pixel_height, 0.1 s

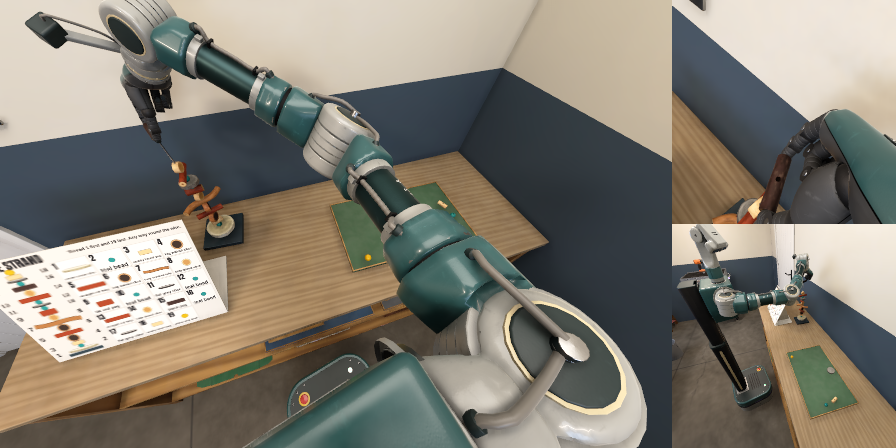R -400 277 447, -25 95 -20, -65 -1 76, 36, tips 14 12 125, 15 81 126, 7 44 67, -10 41 60, -21 40 54. Base. Head -28 55. Camera 688, 0 82 57, 100 0 0

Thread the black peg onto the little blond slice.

R151129405498500501485t500505500i500495500m500500500r500500500l500500500 B500500500 E500500
